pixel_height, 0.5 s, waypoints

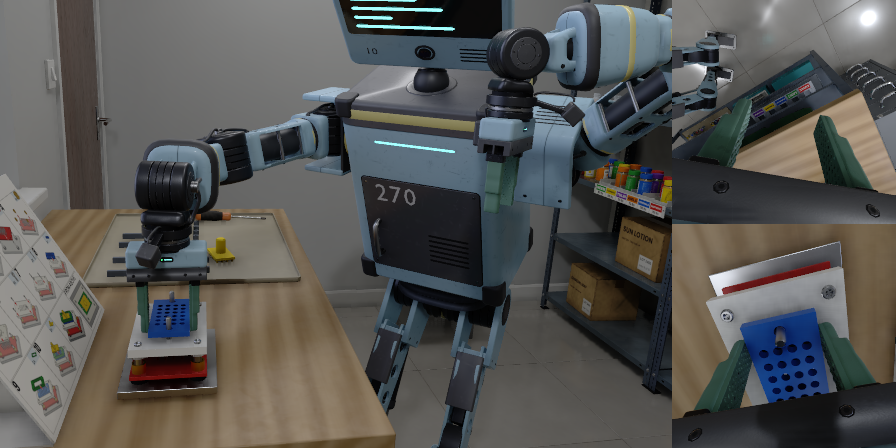R -230 398 862, 0 100 1, -98 0 -19, 59. L 250 197 894, 0 100 -1, -53 -1 -85, 56. Base. Camera 491, 1 26 96, 100 -5 0

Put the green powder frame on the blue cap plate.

R168325087500500500512 L499199295 B500500500
